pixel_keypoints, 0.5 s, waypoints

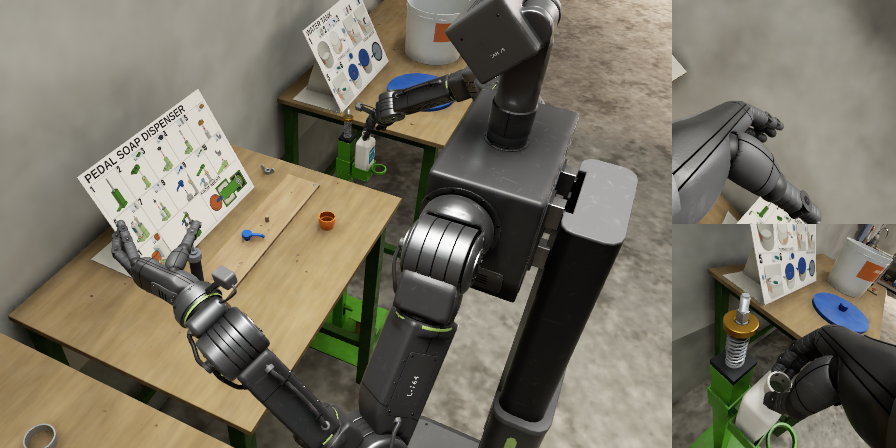R 90 -263 1836, -36 64 67, 19 -65 73, 17, tips 13 23 105, 20 53 105, 5 54 104, -9 36 47, -18 35 43. L -242 5 859, -12 -78 62, 99 -3 16, 81, tips 13 10 103, 18 -89 104, 3 -89 105, -11 -90 102, -24 -88 86. Base. Camera 1934, 3 -74 -67

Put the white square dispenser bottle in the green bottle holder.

R546317500527373496531357504t499488499i500514500m500513500r500499501l500499501 L318616501 B500500500
